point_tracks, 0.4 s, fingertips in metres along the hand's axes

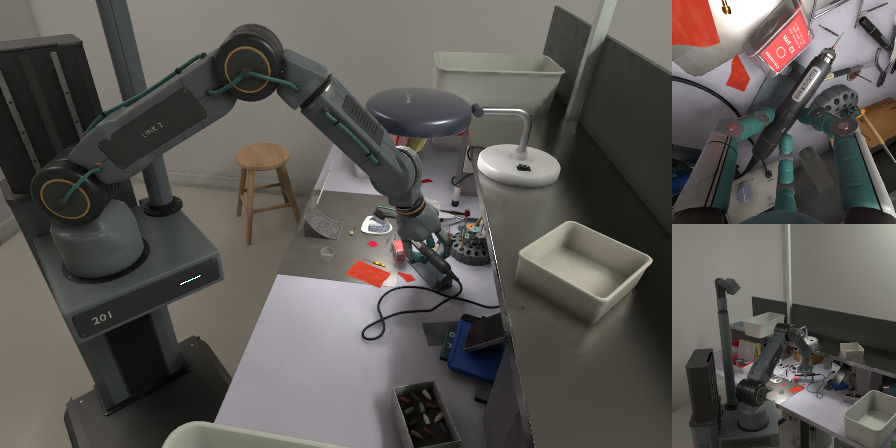R 211 62 979, 40 64 66, 80 -60 9, 32, tips 0 -20 150, 20 15 148, -21 15 149. Camera 664, 0 -83 -56
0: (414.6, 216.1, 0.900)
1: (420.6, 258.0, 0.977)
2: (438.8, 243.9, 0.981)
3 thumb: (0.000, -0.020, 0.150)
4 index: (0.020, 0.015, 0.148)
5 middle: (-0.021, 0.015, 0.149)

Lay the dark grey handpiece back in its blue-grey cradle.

0: (414.9, 216.3, 0.903)
1: (423.1, 256.4, 0.980)
2: (436.1, 246.5, 0.983)
3 thumb: (0.000, 0.004, 0.139)
4 index: (0.015, 0.002, 0.144)
5 middle: (-0.016, 0.001, 0.145)
